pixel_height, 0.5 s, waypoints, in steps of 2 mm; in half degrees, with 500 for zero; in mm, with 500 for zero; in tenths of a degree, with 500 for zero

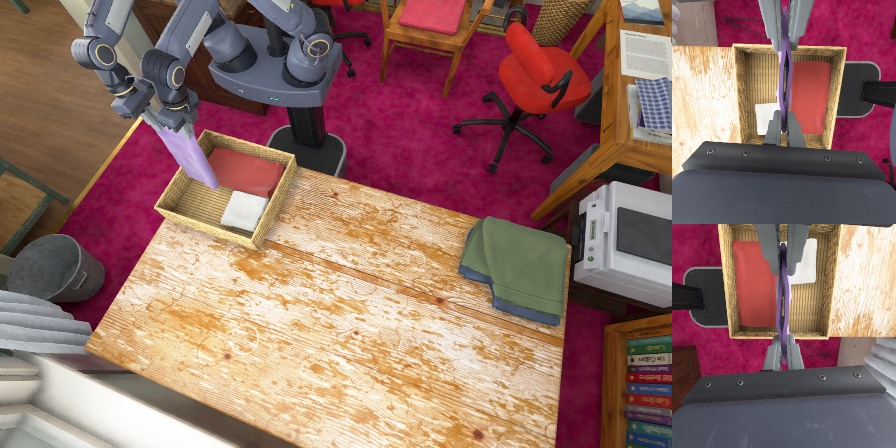R -547 734 658, 17 98 -10, -24 -5 -97, 7. L -452 734 626, -19 98 3, 39 5 92, 7. Base. Camera 1837, -4 91 41, 100 4 0

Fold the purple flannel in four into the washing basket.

R164134530503500499501 L194142530503500499501
